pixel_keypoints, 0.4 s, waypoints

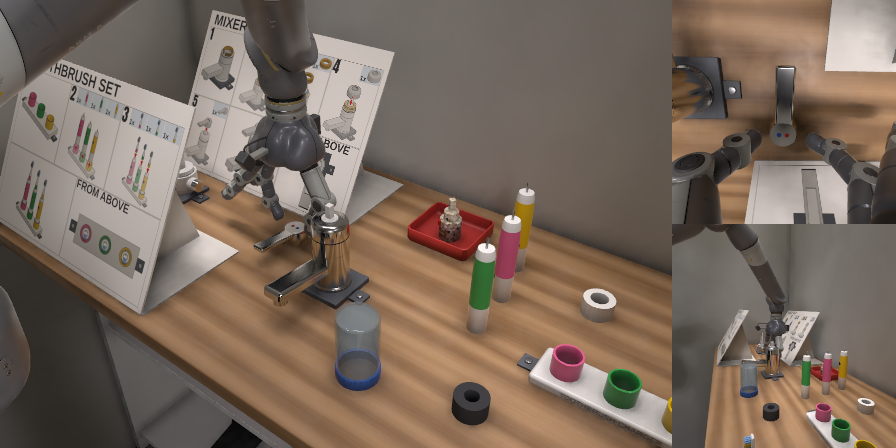R -67 -14 1034, 2 83 56, -75 -35 56, 52, tips 0 -39 176, 30 122 159, 0 36 178, -30 122 159. Base. Camera 616, -2 -83 -56

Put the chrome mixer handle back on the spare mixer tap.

R453406513475517512441492514t500500500i500503497m500501500r500503497
